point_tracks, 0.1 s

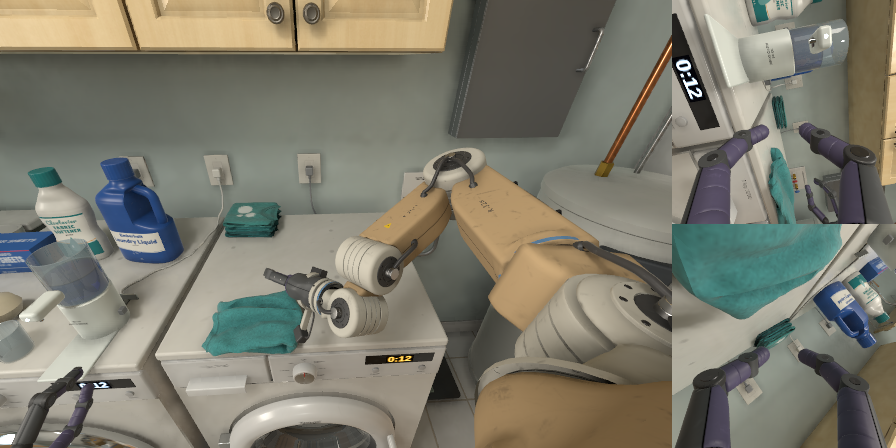R -114 111 569, -61 -6 79, -72 -36 -59, 30, tips 0 -24 146, 0 23 146. L -403 254 421, -9 -56 82, 15 -83 -54, 31, tips 0 24 146, 0 -24 147. Base. Head -45 31. Camera 499, 0 -85 -52
0: (312.3, 290.0, 0.475)
1: (290.9, 278.2, 0.584)
2: (271.1, 272.5, 0.554)
3: (0.000, -0.024, 0.146)
4: (0.000, 0.023, 0.146)
10: (8.6, 490.8, 0.323)
11: (71.9, 376.8, 0.407)
12: (84.1, 393.1, 0.435)
13: (0.000, 0.024, 0.146)
14: (0.000, -0.024, 0.147)
base: (0.000, 0.000, 0.000)
head: (-0.780, 0.549)

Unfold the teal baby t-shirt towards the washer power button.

0: (304.1, 281.5, 0.473)
1: (282.9, 272.6, 0.581)
2: (261.9, 269.0, 0.550)
10: (8.5, 490.9, 0.322)
11: (71.8, 376.9, 0.407)
12: (84.0, 393.1, 0.435)
